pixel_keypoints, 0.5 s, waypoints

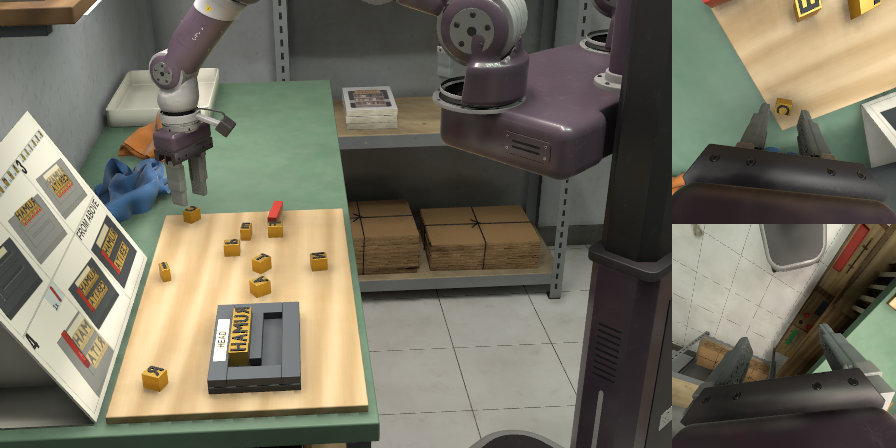R 242 -273 1626, 2 90 44, -73 32 -61, 94. L -256 -54 1508, 4 90 44, -54 39 -75, 41. Base. Camera 675, -2 -90 -44

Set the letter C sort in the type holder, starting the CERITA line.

R629188500645274500607293500 L347370507342476507366457506 B500500500
